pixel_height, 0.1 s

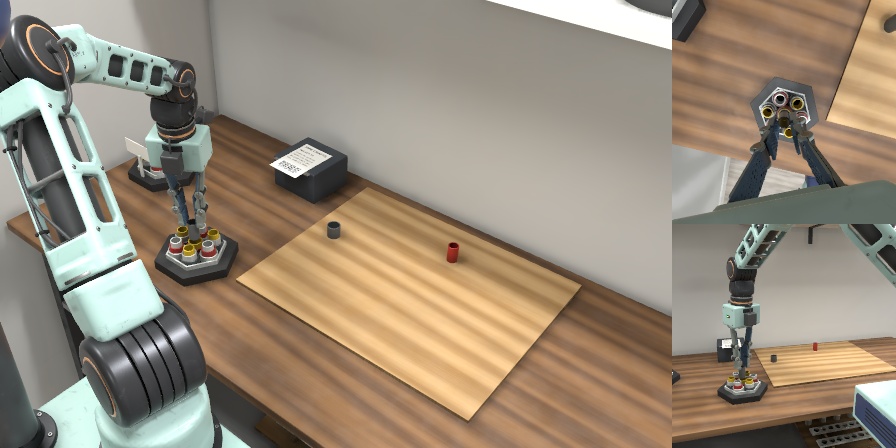R -258 798 1086, 1 100 7, 99 0 -17, 20. Base. Camera 907, 1 60 80, 100 -1 0

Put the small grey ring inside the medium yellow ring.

R191216103500500500496 B500500500
